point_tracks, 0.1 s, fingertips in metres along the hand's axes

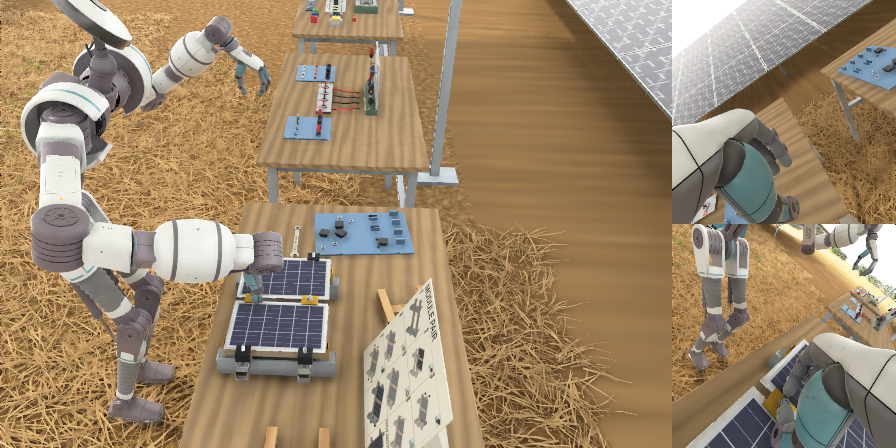R -218 189 1686, 0 82 57, -28 -55 79, 5, tips 24 40 133, 26 76 135, 9 55 92. L -318 -509 2404, -2 82 57, -100 -3 1, 40, tips 21 -28 153, 33 -89 155, 9 -88 155. Base. Camera 1232, 2 -83 -56
0: (250.2, 258.3, 1.618)
1: (254.2, 296.7, 1.676)
2: (252.6, 290.8, 1.696)
3 thumb: (0.024, 0.040, 0.133)
4 index: (0.026, 0.076, 0.135)
5 middle: (0.009, 0.055, 0.092)
10: (249.7, 59.2, 2.335)
11: (243.7, 89.4, 2.404)
12: (259.4, 89.9, 2.403)
13 thumb: (0.021, -0.028, 0.153)
14 index: (0.033, -0.089, 0.155)
15 middle: (0.009, -0.088, 0.155)
base: (0.000, 0.000, 0.000)

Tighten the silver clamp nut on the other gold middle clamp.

0: (250.9, 258.5, 1.621)
1: (256.2, 296.4, 1.681)
2: (250.4, 291.8, 1.696)
10: (249.7, 59.2, 2.336)
11: (243.8, 89.5, 2.404)
12: (259.4, 90.0, 2.403)
